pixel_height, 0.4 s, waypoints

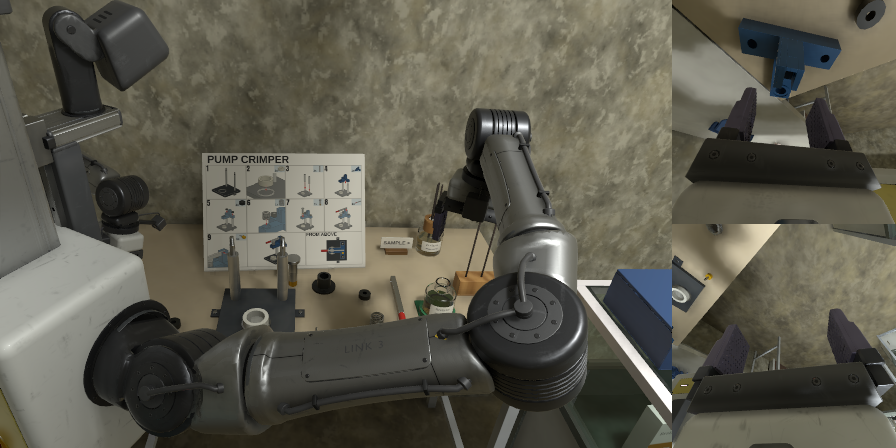R 239 404 637, 0 100 0, 90 0 -44, 94. L -422 630 790, -17 97 -20, 76 0 -65, 60. Base. Camera 763, 3 52 85, 100 -6 0

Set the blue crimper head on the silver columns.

R470237359 L123297066 B500500500
